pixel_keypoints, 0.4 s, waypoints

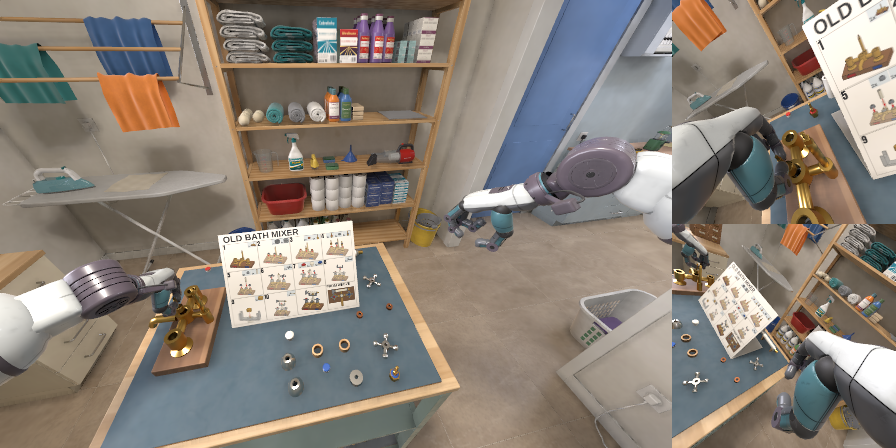R 328 42 554, 0 81 59, -65 -45 62, 14, tips 24 34 133, 26 83 135, 9 55 93. L -462 233 645, 0 81 59, 37 54 -76, 0, tips 24 -46 133, 28 -70 135, 9 -56 78. Base. Camera 705, 0 -81 -59

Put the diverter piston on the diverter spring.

R650461499640530495623518504t500500499i500500500m500500500 L321579505340625504341617504t502495498i501505498m500500500 B500500500
